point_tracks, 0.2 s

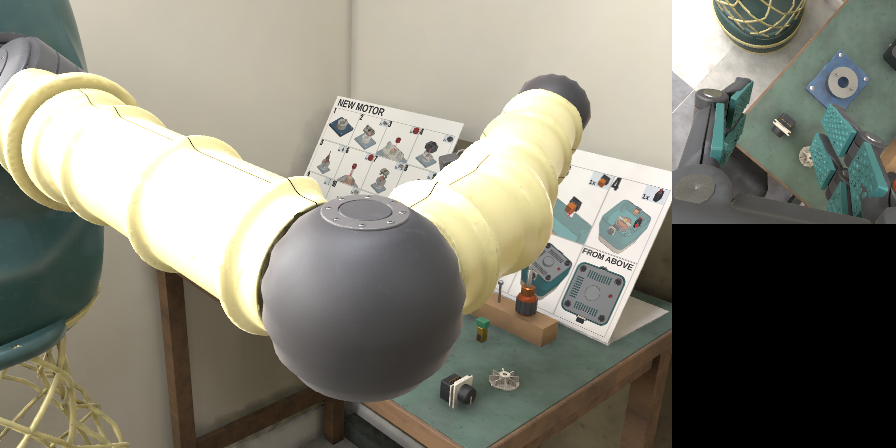R 155 57 896, -38 79 47, 41 -31 86, 64. Camera 1383, 0 -94 -35
0: (500.7, 191.3, 0.839)
1: (445.9, 279.6, 0.860)
2: (463.0, 255.6, 0.932)

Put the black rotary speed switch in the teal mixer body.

0: (495.8, 200.2, 0.852)
1: (451.1, 292.8, 0.864)
2: (458.6, 266.3, 0.940)
